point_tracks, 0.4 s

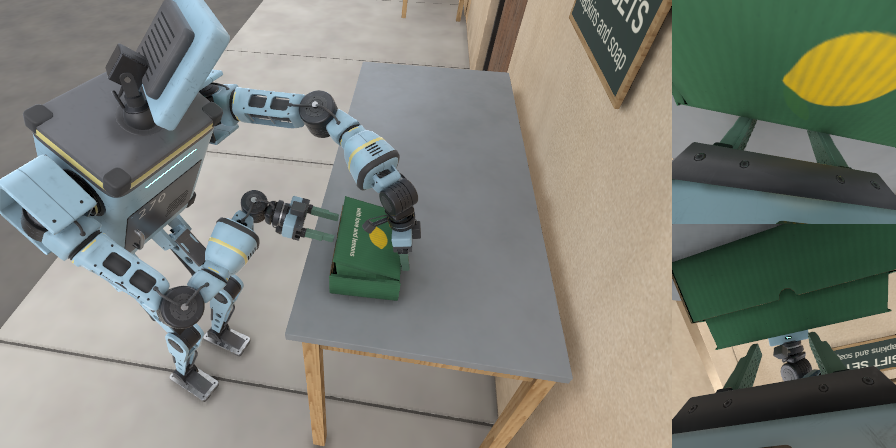R -11 8 1170, 97 25 4, 16 -71 68, 66. L 189 84 1200, 19 71 68, 14 -71 69, 70. Base. Camera 973, 0 -70 -71
0: (286.4, 214.5, 1.165)
1: (327.9, 238.1, 1.140)
2: (333.3, 214.6, 1.199)
10: (400.9, 222.5, 1.118)
11: (405.4, 241.7, 1.231)
12: (404.5, 266.9, 1.168)
base: (0.000, 0.000, 0.000)

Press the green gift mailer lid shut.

0: (292.0, 200.7, 1.147)
1: (332.0, 229.5, 1.136)
2: (337.3, 206.1, 1.196)
10: (400.8, 223.1, 1.120)
11: (405.2, 242.2, 1.233)
12: (404.4, 267.3, 1.170)
base: (0.000, 0.000, -0.001)
